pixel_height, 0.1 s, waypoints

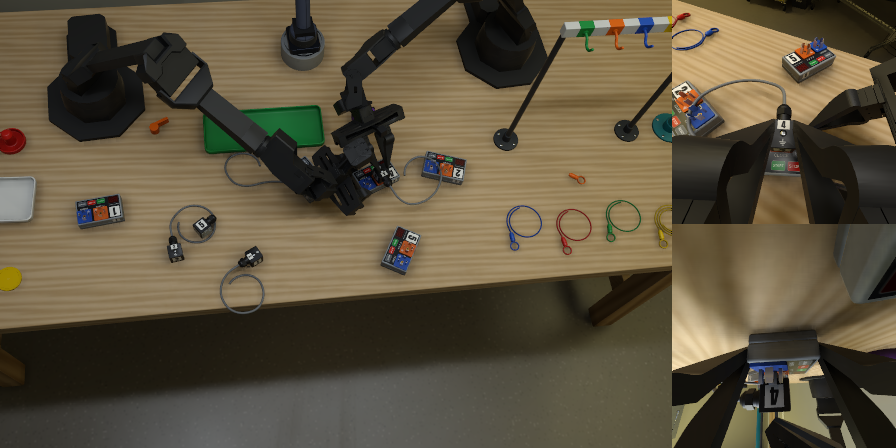R 150 1391 704, 63 70 34, -48 -1 88, 54. L 184 1335 717, 36 72 -60, -87 2 -50, 16. Camera 1412, 6 92 40, 100 -7 0

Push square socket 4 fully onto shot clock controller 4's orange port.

R362181021500499500496 L380164076501500501500
